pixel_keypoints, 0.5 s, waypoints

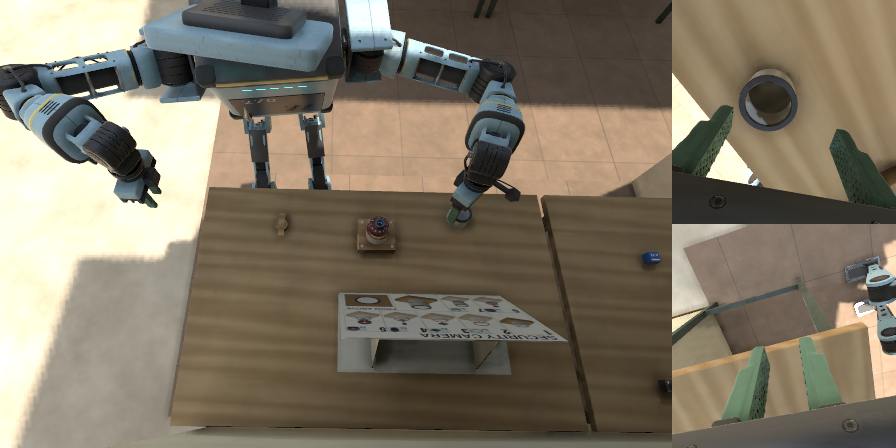R -438 -65 956, -2 41 91, 7 -91 41, 27. L 331 -45 1037, 1 45 89, -70 64 -31, 82. Base. Camera 1016, 2 -41 -91

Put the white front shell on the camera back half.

R296419500 L644443520616497519638456522 B500500500
